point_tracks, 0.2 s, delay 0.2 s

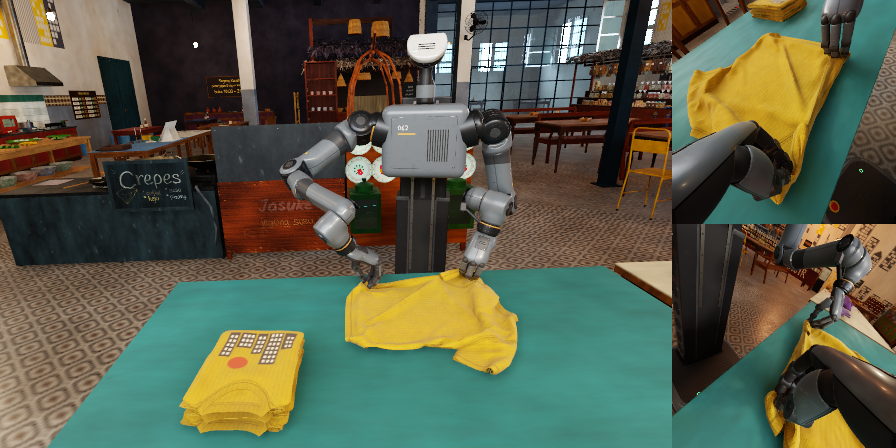R 89 167 1172, 3 89 46, 99 -8 10, 0, tips 18 43 121, 25 58 124, 6 60 124, -13 54 121. L 401 140 1197, 1 68 73, 46 -65 60, 0, tips 15 -47 121, 24 -56 125, 6 -58 125, -13 -50 121. Base. Camera 1367, -3 -95 -32
0: (364.7, 244.2, 1.117)
1: (361.2, 278.8, 1.171)
2: (367.7, 278.1, 1.173)
3: (0.018, 0.043, 0.121)
4: (0.025, 0.058, 0.124)
5: (0.006, 0.060, 0.124)
6: (-0.013, 0.054, 0.121)
10: (475.1, 243.4, 1.109)
11: (465.9, 266.1, 1.203)
12: (464.3, 270.8, 1.191)
13: (0.015, -0.047, 0.121)
14: (0.024, -0.056, 0.125)
15: (0.006, -0.058, 0.125)
16: (-0.013, -0.050, 0.121)
base: (0.000, 0.000, 0.000)

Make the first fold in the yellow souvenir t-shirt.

0: (364.7, 245.2, 1.118)
1: (361.3, 279.4, 1.174)
2: (367.8, 278.7, 1.176)
3: (0.022, 0.070, 0.107)
4: (0.024, 0.040, 0.117)
5: (0.006, 0.050, 0.120)
10: (474.5, 245.1, 1.114)
11: (465.6, 267.2, 1.209)
12: (463.8, 271.9, 1.197)
13: (0.021, -0.073, 0.106)
14: (0.022, -0.036, 0.115)
15: (0.006, -0.046, 0.119)
